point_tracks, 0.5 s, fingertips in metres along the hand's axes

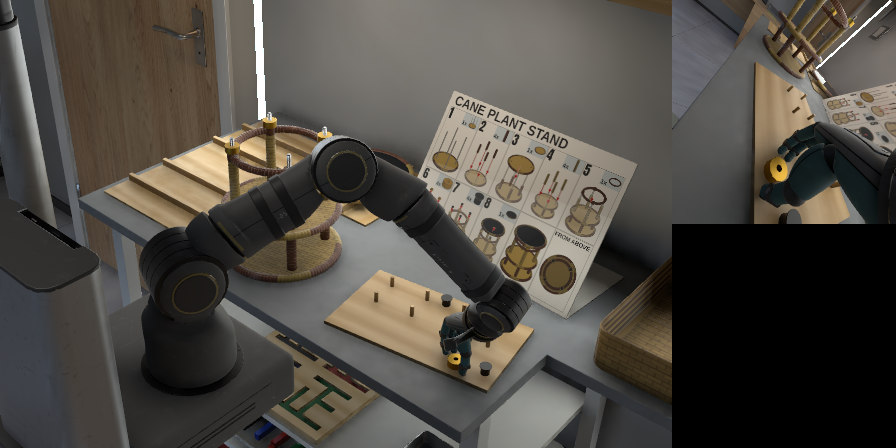R 199 224 1488, -1 84 54, -30 -52 80, 42, tips 12 12 105, 18 67 106, 3 66 105. Base. Camera 1005, 1 -84 -53
0: (460.8, 300.2, 1.424)
1: (462.3, 369.7, 1.463)
2: (447.1, 346.0, 1.513)
3 thumb: (0.012, 0.012, 0.105)
4 index: (0.018, 0.067, 0.106)
5 middle: (0.003, 0.066, 0.105)
base: (0.000, 0.000, 0.000)

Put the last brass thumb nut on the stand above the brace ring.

0: (460.7, 300.4, 1.424)
1: (460.5, 367.2, 1.469)
2: (448.7, 348.7, 1.508)
3 thumb: (0.012, 0.019, 0.105)
4 index: (0.018, 0.059, 0.106)
5 middle: (0.003, 0.059, 0.105)
